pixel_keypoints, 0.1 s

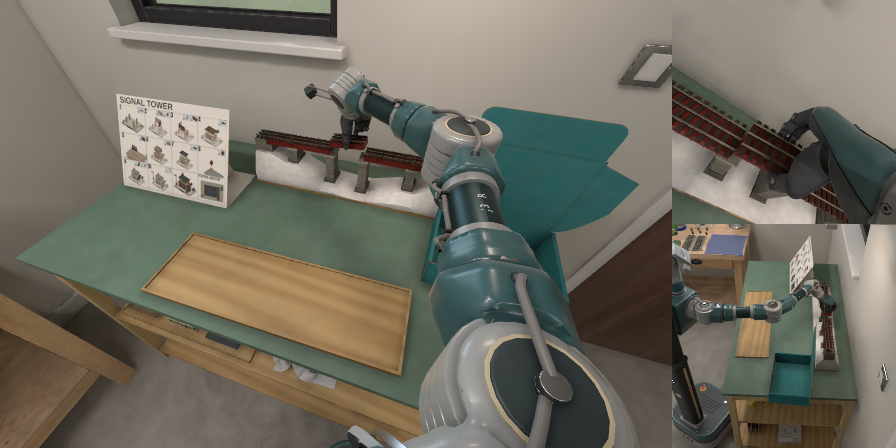R 42 -257 831, -3 65 76, 31 -72 62, 44, tips 16 18 124, 24 78 125, 6 76 125, -10 43 56, -22 42 51. Base. Head -42 46. Camera 606, 0 -69 -72

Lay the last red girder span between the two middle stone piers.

R515319507510383512515371500t501519496i498489499m500489497r500500500l500500500 B500500500
